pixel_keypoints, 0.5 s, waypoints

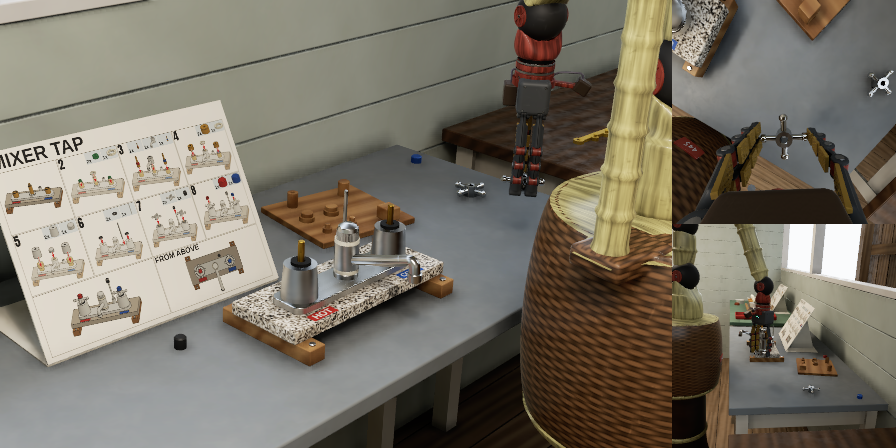R 317 -81 1906, -4 91 41, 10 -40 91, 72. Base. Camera 810, 4 -92 -40

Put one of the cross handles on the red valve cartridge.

R659282454647400456654376453 B500500500
